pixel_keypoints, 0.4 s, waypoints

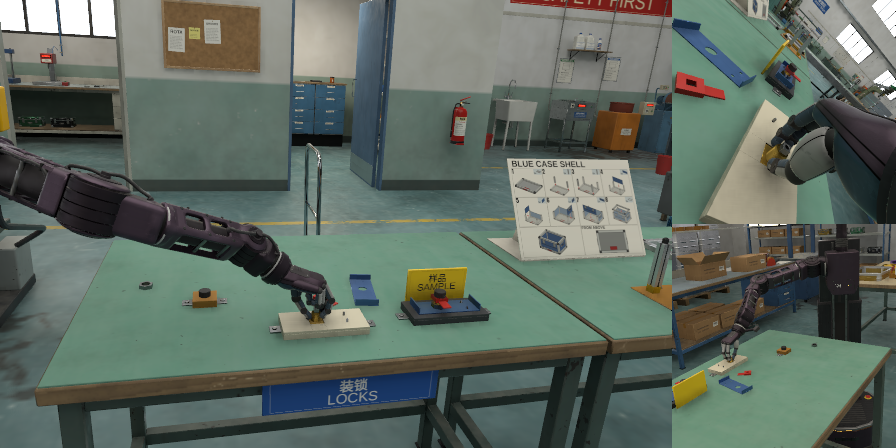R -41 175 1016, 18 92 36, 97 -22 8, 13, tips 12 26 104, 20 50 106, 5 52 105, -9 36 47, -18 35 43. Base. Camera 504, 5 -95 -30

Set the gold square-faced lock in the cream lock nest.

R466551500465635500491627501t500490500i500512499m500509500r500499503l500499504 B500500500
